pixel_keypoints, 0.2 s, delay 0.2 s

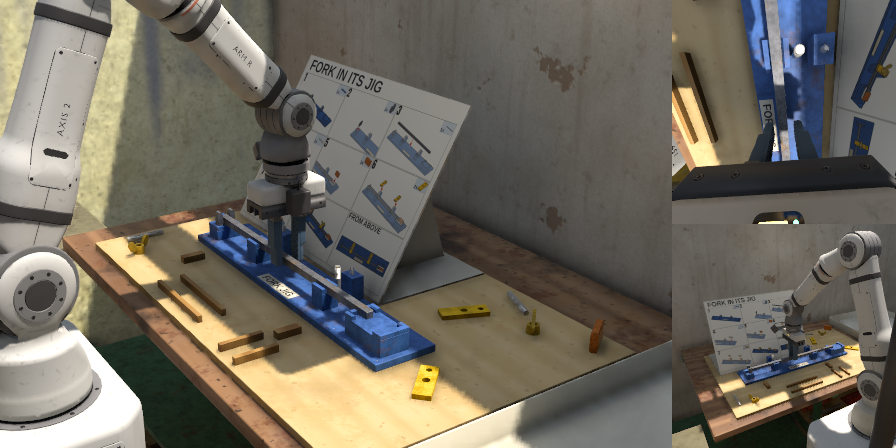R -75 46 1425, -1 94 35, 83 -19 52, 26. Base. Camera 632, 0 -93 -37

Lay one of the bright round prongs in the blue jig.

R450424497436541496464532498 B500500500
